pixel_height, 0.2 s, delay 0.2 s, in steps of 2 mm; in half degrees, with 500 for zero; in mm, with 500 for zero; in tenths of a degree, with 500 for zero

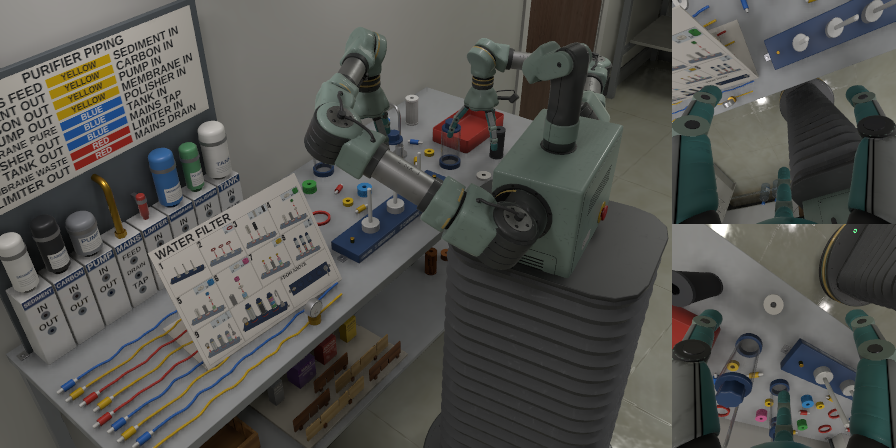R 350 1061 1790, -2 100 -6, -62 -6 -78, 142, tips 0 -82 147, 71 41 147, -71 41 147. L 25 853 1416, 0 100 0, 53 0 85, 142, tips 0 82 147, 71 -41 147, -71 -41 147. Base. Camera 2017, -4 60 80, 100 6 0

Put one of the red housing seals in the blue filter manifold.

R463139473506488499500 L369144582500500500500
